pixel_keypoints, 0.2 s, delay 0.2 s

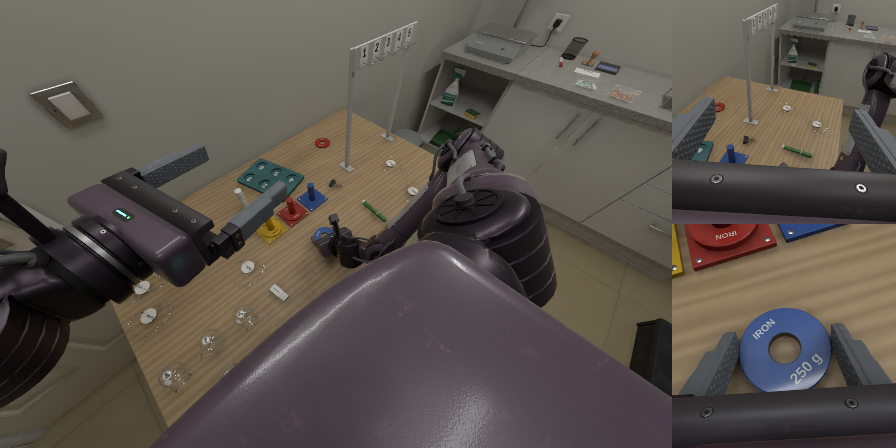R -41 37 790, -38 -19 90, 87 -42 28, 75. L -117 -57 258, 47 -62 63, 88 42 -24, 110. Camera 1492, 0 -56 -83

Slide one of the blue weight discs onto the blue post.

R500515463476511469497495466 L288530503444457502358395501
